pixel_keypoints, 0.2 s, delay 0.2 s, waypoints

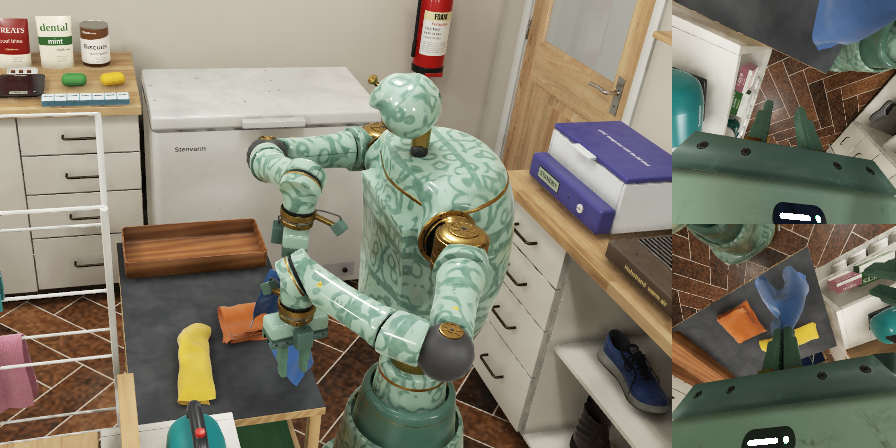R -96 102 1549, -16 86 48, 5 49 -87, 2. L -81 268 1449, -8 86 50, 90 -16 42, 31. Base. Camera 1132, 8 -86 -50

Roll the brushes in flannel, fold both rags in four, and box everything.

R461506505453579503455586507 L460635501468706501444716500 B500500500
